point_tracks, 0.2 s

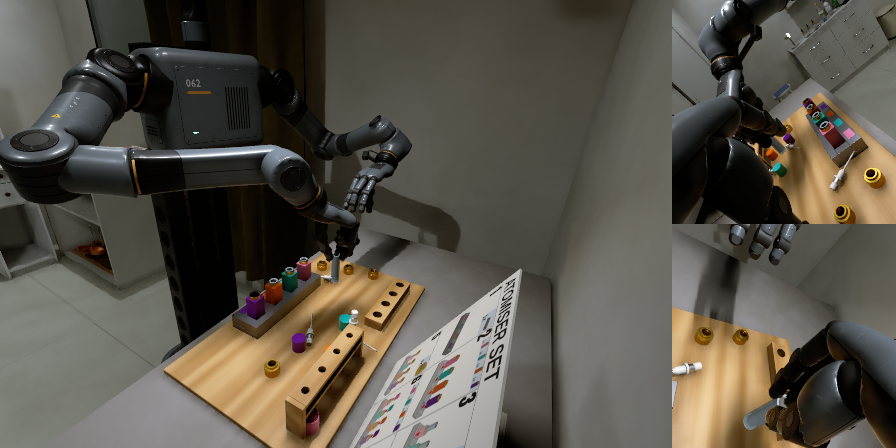R -2 63 700, 0 91 41, 88 -19 44, 7, tips 17 34 123, 24 57 124, 6 59 124, -14 43 56. L 65 -44 880, -22 97 10, 50 2 86, 96, tips 17 13 122, 29 -106 123, 6 -107 125, -18 -107 121. Camera 493, 4 -91 -40
0: (334.3, 199.6, 0.651)
1: (328.6, 253.8, 0.694)
2: (339.8, 250.8, 0.706)
3: (0.017, 0.034, 0.123)
4: (0.024, 0.057, 0.124)
5: (0.006, 0.059, 0.124)
6: (-0.014, 0.043, 0.056)
10: (369.4, 162.4, 0.867)
11: (368.2, 207.8, 0.930)
12: (349.3, 205.1, 0.829)
13: (0.017, 0.013, 0.122)
14: (0.029, -0.106, 0.123)
15: (0.006, -0.107, 0.125)
16: (-0.018, -0.107, 0.121)

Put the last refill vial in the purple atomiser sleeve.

0: (305.5, 198.3, 0.624)
1: (303.0, 254.1, 0.670)
2: (311.8, 251.8, 0.678)
3: (0.020, 0.058, 0.113)
4: (0.023, 0.044, 0.119)
5: (0.006, 0.046, 0.118)
6: (-0.013, 0.043, 0.056)
10: (369.3, 162.4, 0.867)
11: (368.2, 207.7, 0.930)
12: (349.2, 205.1, 0.830)
